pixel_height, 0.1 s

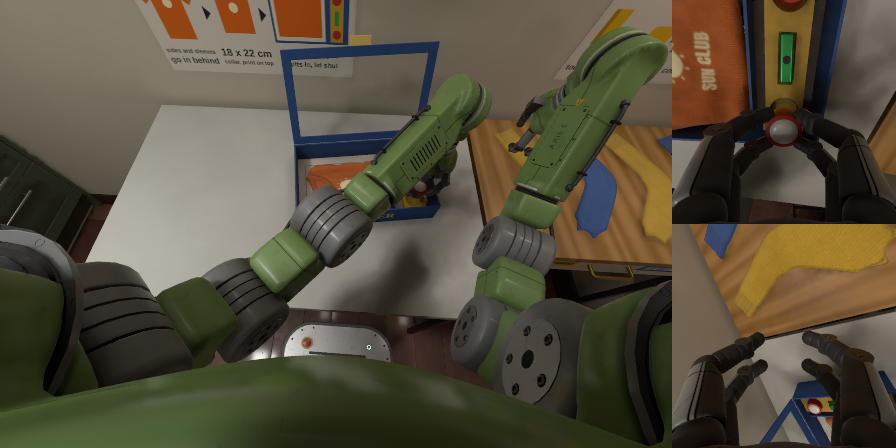R 447 491 471, 14 93 34, -36 37 -85, 41, tips 18 -29 147, 18 28 147, -18 29 147, -18 -28 147. L 212 584 390, 0 100 0, 99 0 11, 21, tips 18 18 146, 18 -19 146, -18 -19 146, -18 18 146. Base. Camera 681, 0 90 44, 100 0 0

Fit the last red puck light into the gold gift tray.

R525135189500500500499t500500500i500500500m500500500r500500500 L419187091500502499486t500490496i501515494m501514495r501485495 B500500500
